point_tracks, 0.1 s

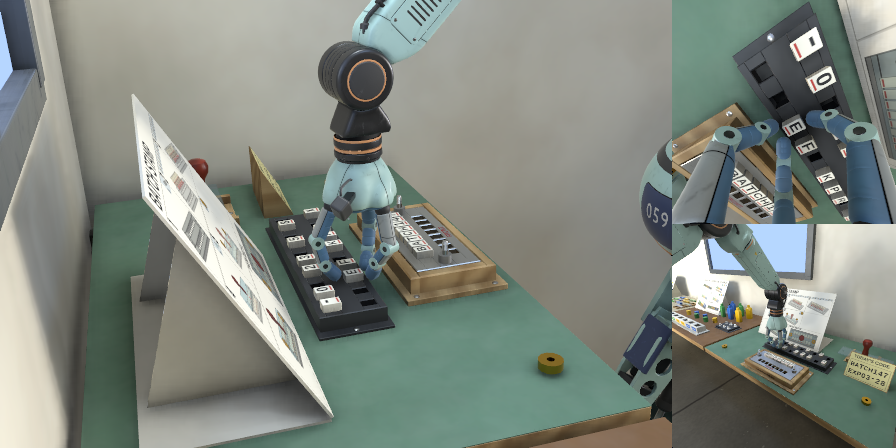R 35 56 1036, 5 92 38, -70 -24 67, 29, tips 0 -16 147, 32 19 147, -13 7 147. Base. Camera 1307, -5 -92 -38
0: (358.3, 179.0, 0.990)
1: (375.6, 270.6, 1.019)
2: (348.2, 260.3, 1.052)
3: (0.000, -0.016, 0.147)
4: (0.032, 0.019, 0.147)
5: (-0.013, 0.007, 0.147)
base: (0.000, 0.000, 0.000)

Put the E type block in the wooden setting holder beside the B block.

0: (358.4, 179.0, 0.990)
1: (374.4, 270.2, 1.020)
2: (349.4, 260.8, 1.051)
3: (0.000, -0.013, 0.147)
4: (0.030, 0.018, 0.148)
5: (-0.011, 0.006, 0.147)
